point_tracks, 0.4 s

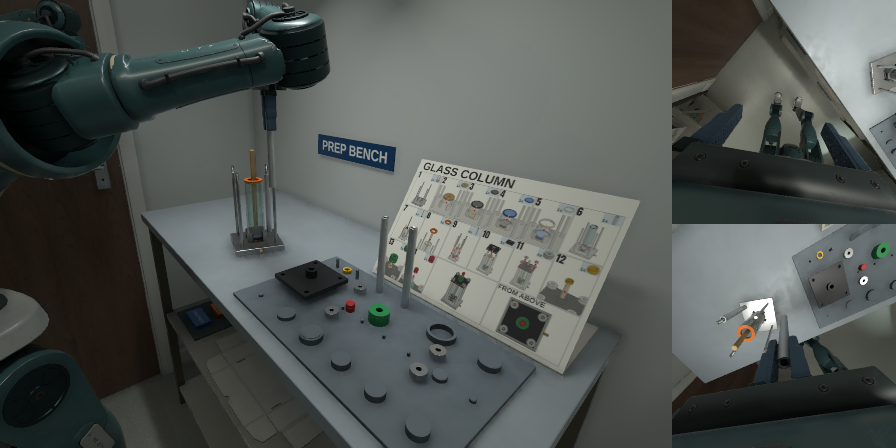R -149 -224 778, -2 93 36, 45 33 -83, 15. L -616 -261 835, -3 93 36, 97 12 -22, 110. Base. Camera 412, 3 -93 -36
0: (266.0, 65.4, 0.735)
1: (266.6, 123.1, 0.793)
2: (271.1, 124.5, 0.763)
10: (68.4, 60.8, 0.792)
11: (102.6, 116.6, 0.821)
12: (59.5, 114.1, 0.850)
base: (0.000, 0.000, 0.000)

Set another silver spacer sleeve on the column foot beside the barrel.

0: (236.1, 48.8, 0.770)
1: (239.7, 105.3, 0.822)
2: (240.6, 105.8, 0.805)
10: (68.4, 60.9, 0.793)
11: (102.6, 116.7, 0.821)
12: (59.5, 114.3, 0.850)
